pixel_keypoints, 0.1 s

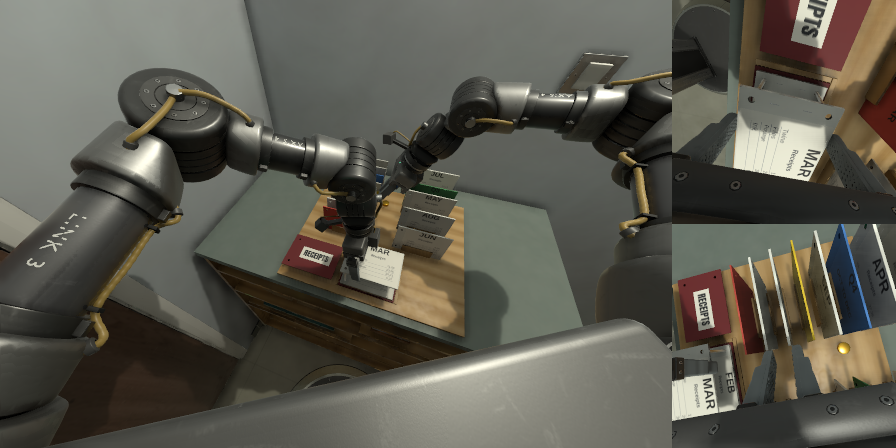R 135 -92 643, -41 45 79, 33 -73 59, 20. L 67 87 586, 13 65 74, 33 -74 59, 104. Base. Camera 611, 0 -63 -78

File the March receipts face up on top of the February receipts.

R574410501544458501547444501 L522504500530523495519576506 B500500500
